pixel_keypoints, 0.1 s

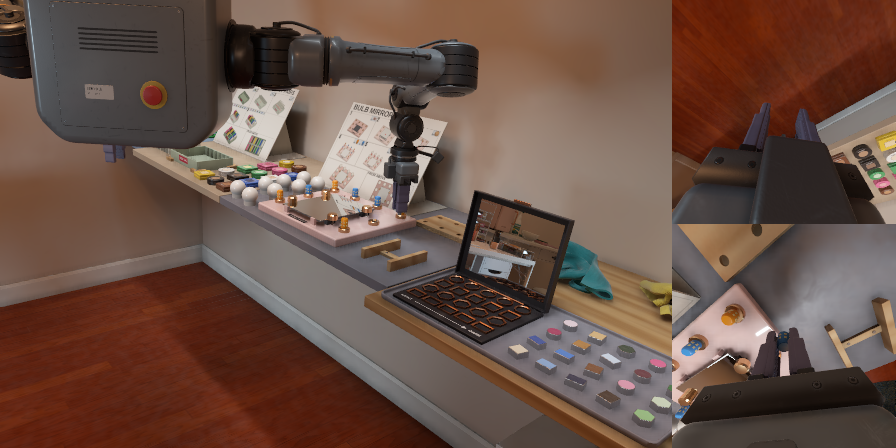R 165 -46 1529, -4 94 34, 26 33 -91, 17. L -614 -189 1651, -5 94 33, 18 -32 93, 38. Base. Camera 543, 5 -94 -33

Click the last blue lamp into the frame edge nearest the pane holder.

R548401506544468501547471511 L277333500 B500500500
